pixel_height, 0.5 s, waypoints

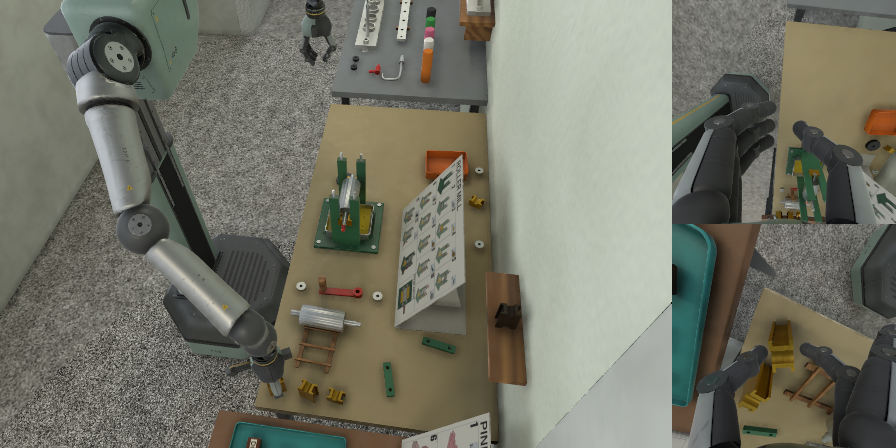R -210 1219 479, 0 100 0, -35 0 94, 37, tips 0 -28 145, 23 101 130, 0 26 147, -23 103 129. L -99 953 1448, 0 100 -1, 99 0 -15, 20, tips 0 20 145, 23 -18 147, 0 -18 147, -23 -18 147. Base. Camera 1277, -4 78 62, 100 5 0

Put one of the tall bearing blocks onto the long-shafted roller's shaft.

R274380052500500500497t500502500i500502499m500498500r500501500 L318056324500500500501t500500500i500500500m500500500r500501500 B500500500
